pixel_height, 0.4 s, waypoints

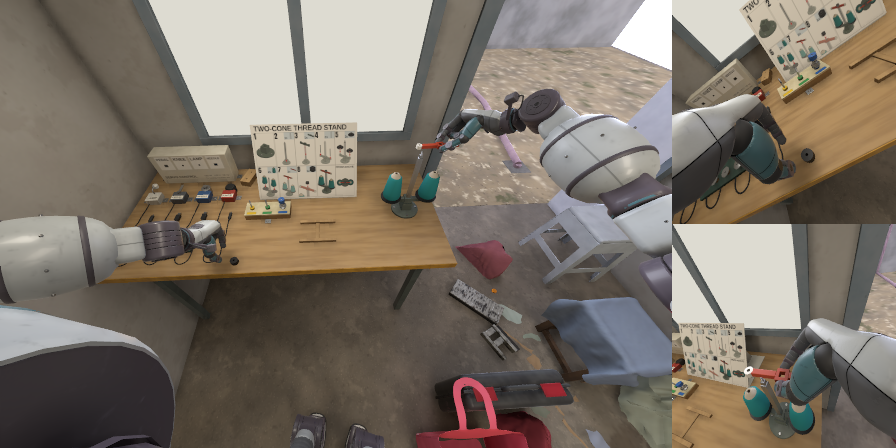R 345 446 693, -65 76 -4, -5 1 100, 8, tips 21 38 153, 24 77 154, 9 55 79. L -384 676 430, -1 100 -1, 5 -1 -100, 19, tips 22 -30 153, 22 -86 155, 9 -54 93. Base. Camera 753, 0 78 63, 100 0 0

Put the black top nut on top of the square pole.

R441143306500500500492t502513497i501488497m500500500 L232257020500500500501t500500500i500500500m500499500 B500500500
